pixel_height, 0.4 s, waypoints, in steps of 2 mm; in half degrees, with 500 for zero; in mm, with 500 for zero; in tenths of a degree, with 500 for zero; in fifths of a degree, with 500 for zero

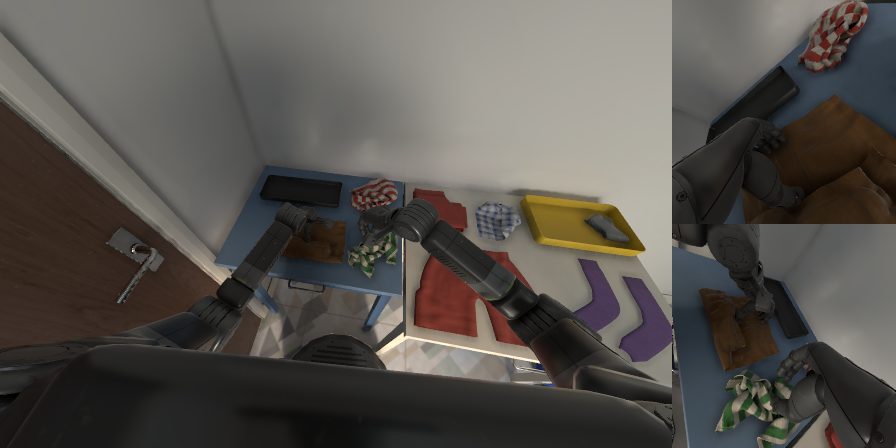R 102 573 358, 0 100 0, -50 0 87, 29, tips 15 25 124, 23 69 125, 6 69 125, -10 40 66, -21 39 60. L -95 691 462, -1 100 -2, -14 -2 -99, 72, tips 15 -4 124, 21 -91 125, 4 -89 125, -12 -87 122, -27 -88 109. Base. Head 5 55. Camera 1476, 0 82 58, 100 0 0

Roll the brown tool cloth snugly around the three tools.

R369235452500500500501t500500500i500500500m500501500r500500499l500500500 L309230390499499500512t499504500i500495500m500490501r500495500l500494499 B500500500
